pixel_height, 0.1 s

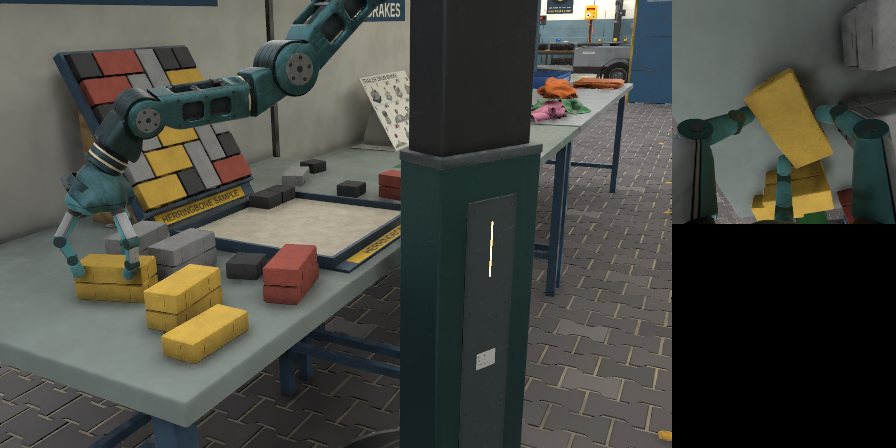R -365 355 971, 0 100 0, 93 0 36, 79, tips 0 -47 152, 43 25 152, -41 24 152. Base. Camera 414, -1 29 96, 100 2 0

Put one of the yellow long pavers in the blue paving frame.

R110263059500500500486t500504500i494496500m505497500 B500500500
